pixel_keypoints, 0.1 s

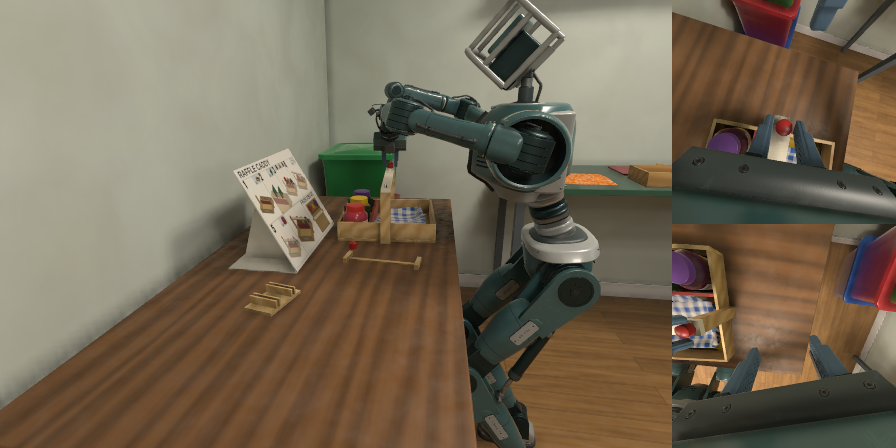R 222 -305 1692, 2 96 29, -12 -29 95, 68. L 195 -220 1551, 11 66 74, 99 2 -16, 29. Base. Camera 1248, -3 -95 -30

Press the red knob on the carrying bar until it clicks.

R556336500 L552364499562405498545405499 B500500500
